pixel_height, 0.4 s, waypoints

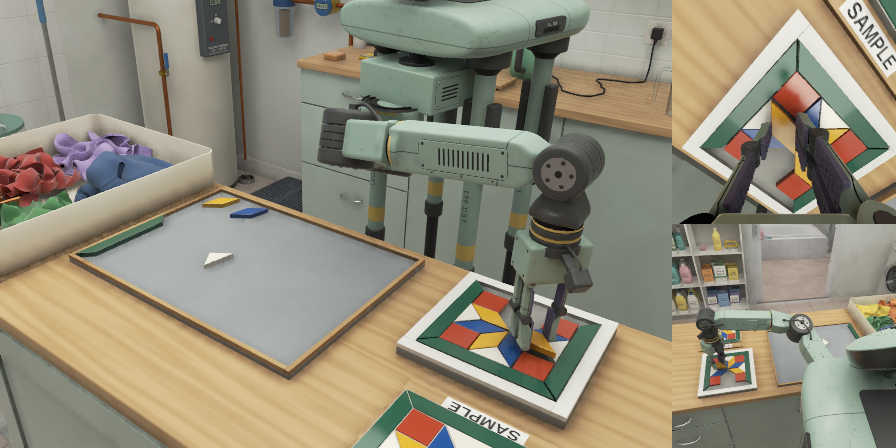R 285 520 694, 0 100 1, -99 0 -14, 30. Base. Camera 576, 1 46 89, 100 -1 0

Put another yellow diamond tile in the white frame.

R534329054500500500496
